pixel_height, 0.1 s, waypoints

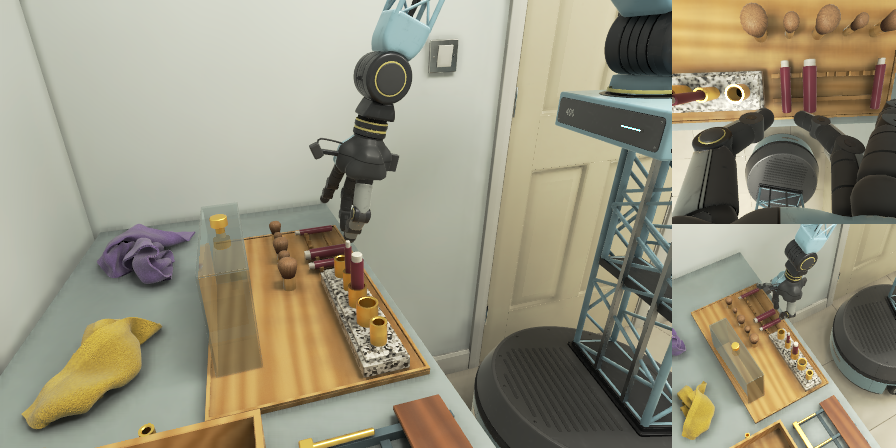R 12 312 709, -23 97 -3, -17 -1 98, 25, tips 0 -25 176, 30 122 160, 0 23 178, -30 124 157. Base. Camera 417, -2 40 92, 100 4 0

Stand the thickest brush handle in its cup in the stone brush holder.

R332221101504494478501t500501500i500504496m500499500r500499501 B500500500
